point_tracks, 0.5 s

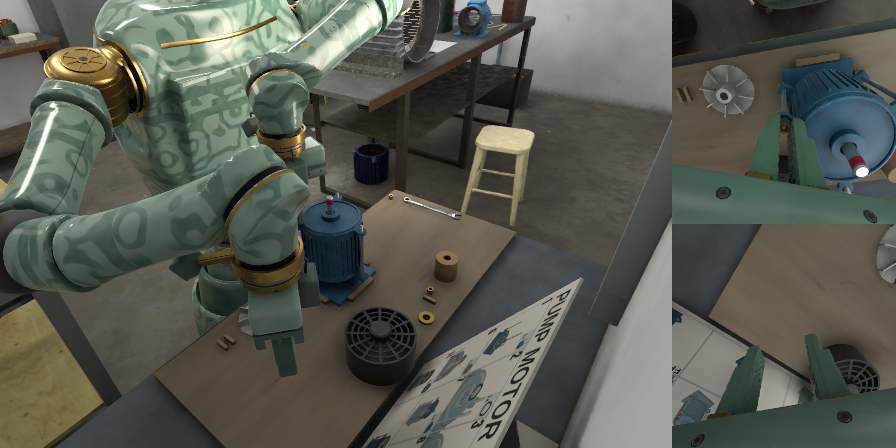R -59 145 492, 5 81 59, -17 -57 80, 39. L -69 -11 685, 5 81 58, 89 -31 35, 10. Base. Camera 553, -5 -81 -58
0: (270.4, 271.5, 0.421)
1: (286.7, 368.9, 0.469)
2: (283.1, 328.0, 0.516)
10: (283.0, 148.6, 0.615)
11: (300.6, 213.5, 0.690)
12: (283.9, 219.0, 0.680)
base: (0.000, 0.000, 0.000)

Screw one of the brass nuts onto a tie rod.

0: (270.7, 271.3, 0.421)
1: (286.8, 368.8, 0.469)
2: (283.2, 327.9, 0.516)
10: (283.2, 148.6, 0.616)
11: (299.1, 218.8, 0.679)
12: (286.0, 213.6, 0.693)
